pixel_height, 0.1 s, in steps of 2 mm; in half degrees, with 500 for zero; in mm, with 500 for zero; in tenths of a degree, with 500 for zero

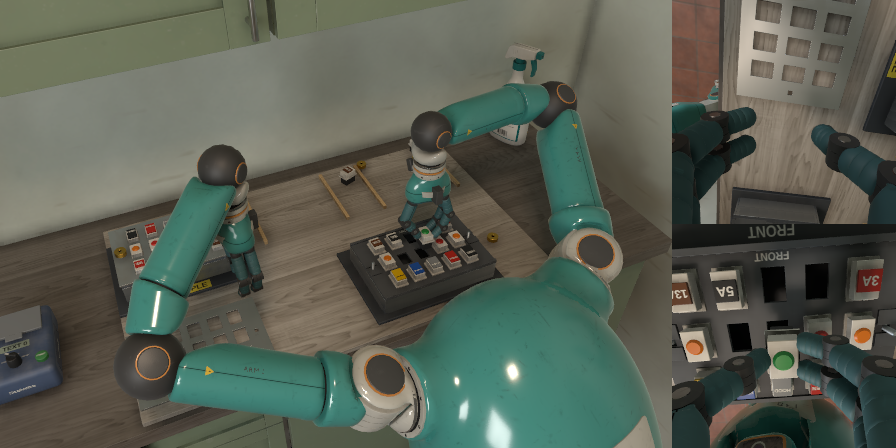R 153 848 935, 2 100 0, 93 -2 37, 17, tips 0 -18 145, 12 17 146, -12 16 146. L -189 788 759, 0 100 0, -48 -1 88, 41, tips 0 29 146, 12 -28 147, -12 -29 146. Base. Camera 1880, -2 66 75, 100 3 0

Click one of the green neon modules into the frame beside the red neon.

R424235509500499500485t500512495i500490496m500490496 L241275546500500500501t500500500i500500500m500500500 B500500500
